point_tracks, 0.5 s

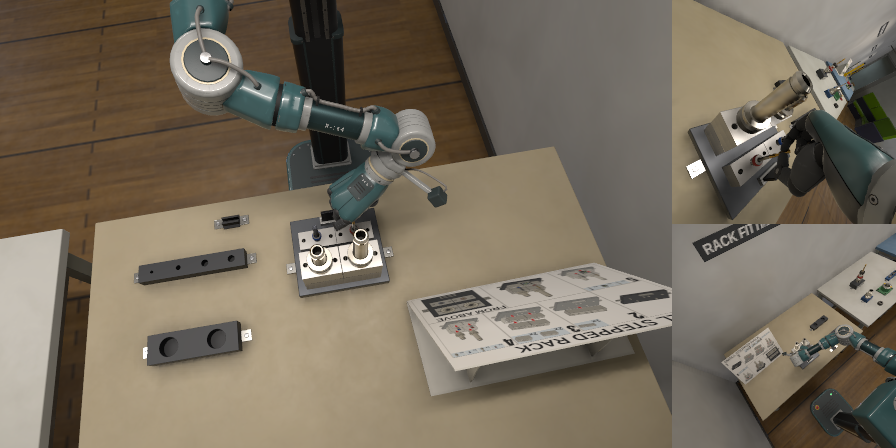R 28 -10 795, -11 30 95, -78 57 -27, 0, tips 17 35 106, 19 52 108, 6 44 64, -10 41 58, -22 41 53. Base. Camera 869, -5 -37 -93
0: (358.6, 196.2, 0.682)
1: (352.6, 215.2, 0.798)
2: (344.9, 220.8, 0.793)
3: (0.017, 0.035, 0.106)
4: (0.019, 0.052, 0.108)
5: (0.006, 0.044, 0.064)
6: (-0.010, 0.041, 0.058)
7: (-0.022, 0.041, 0.053)
base: (0.000, 0.000, 0.000)

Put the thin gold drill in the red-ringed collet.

0: (362.4, 199.2, 0.693)
1: (354.1, 217.3, 0.809)
2: (346.6, 222.8, 0.803)
3: (0.018, 0.038, 0.105)
4: (0.020, 0.048, 0.106)
5: (0.006, 0.044, 0.065)
6: (-0.010, 0.041, 0.057)
7: (-0.021, 0.041, 0.053)
